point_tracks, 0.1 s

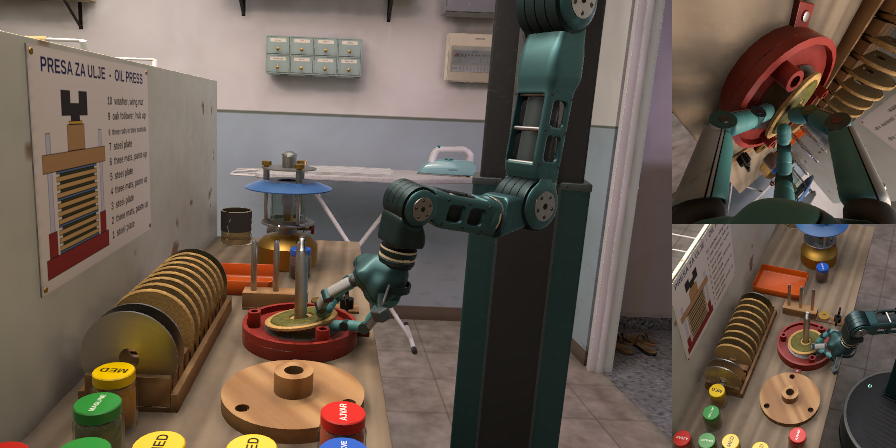R -12 152 984, -72 55 43, -56 -82 11, 17, tips 0 -22 153, 12 7 150, -12 7 150. Base. Camera 374, 4 -98 -20
0: (380.6, 276.0, 0.932)
1: (334.0, 320.8, 0.982)
2: (321.9, 302.7, 0.986)
3: (0.000, -0.022, 0.153)
4: (0.012, 0.007, 0.150)
5: (-0.012, 0.007, 0.150)
base: (0.000, 0.000, 0.000)

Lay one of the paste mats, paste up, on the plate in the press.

0: (389.2, 269.9, 0.924)
1: (342.0, 316.0, 0.972)
2: (331.5, 300.5, 0.977)
3: (0.000, -0.017, 0.151)
4: (0.013, 0.008, 0.151)
5: (-0.013, 0.008, 0.151)
